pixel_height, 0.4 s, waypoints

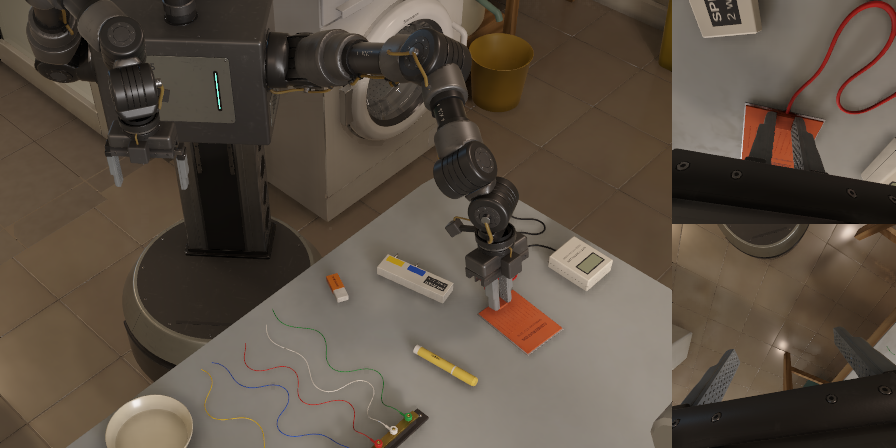R -359 1229 1367, 0 100 0, 100 0 -8, 110. L 266 1383 1206, 12 98 -15, 77 0 64, 20. Camera 1402, -1 70 71, 100 2 0

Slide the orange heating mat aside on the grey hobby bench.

R150179173500500500500 L473295018500489501490
